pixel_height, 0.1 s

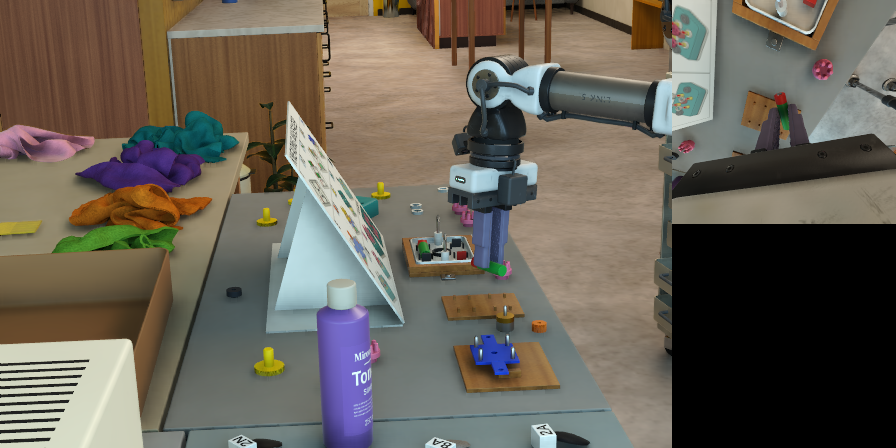R 178 444 1301, -7 100 -4, 81 8 58, 14. Base. Camera 497, -1 29 96, 100 4 0

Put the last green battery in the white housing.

R482243061500459500496 B500500500
